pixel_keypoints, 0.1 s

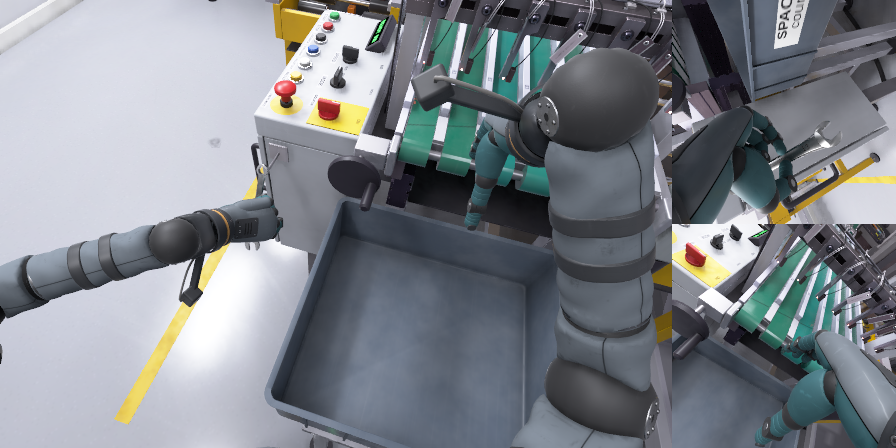R 173 -50 457, -4 58 82, 29 -77 56, 96, tips 15 -12 123, 21 106 124, 4 106 125, -13 107 122, -28 104 102. L -151 -21 712, -16 -35 92, -98 -9 -20, 1, tips 18 -34 107, 19 -56 107, 6 -45 63, -10 -43 56, -22 -42 51. Camera 710, 4 -58 -82

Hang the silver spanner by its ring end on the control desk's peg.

R682314500 L421517520419480516428480515t500492495i501505498m500500500r500500500l500500500
